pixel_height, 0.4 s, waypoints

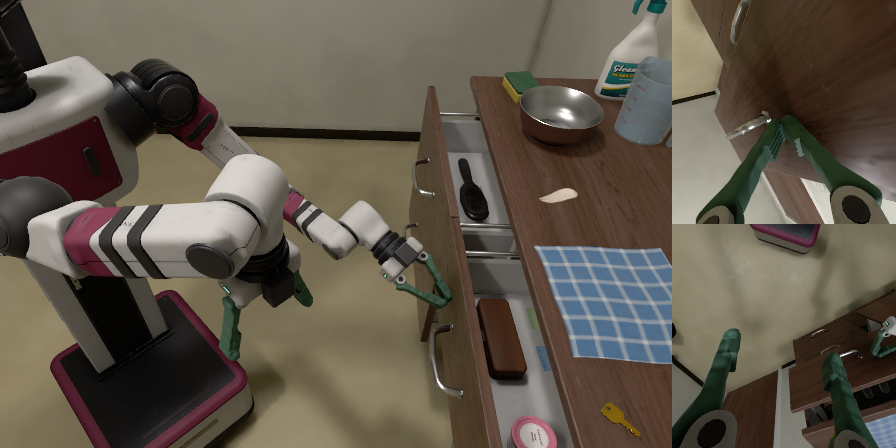R -82 535 357, 0 100 0, 74 0 68, 100. L 203 756 552, 71 35 -61, 70 -24 68, 0. Camera 855, 1 71 70, 100 -1 0

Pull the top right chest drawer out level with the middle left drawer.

R267319320500500500500 L437298099500500500501
